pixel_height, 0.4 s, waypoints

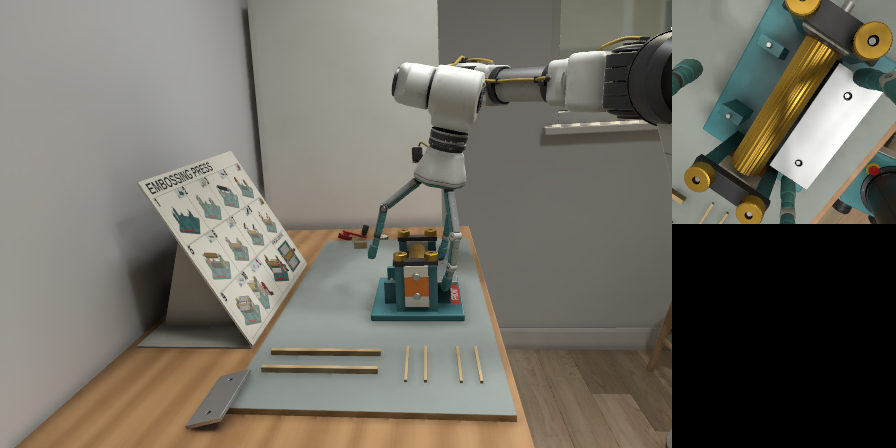R 127 299 950, -22 97 12, 97 23 -11, 141, tips 0 -83 200, 61 39 203, -62 41 202. Base. Camera 379, -1 23 97, 100 6 0

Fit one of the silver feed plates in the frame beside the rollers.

R418261081500500500503t500500500i501504498m499503498 B500500500
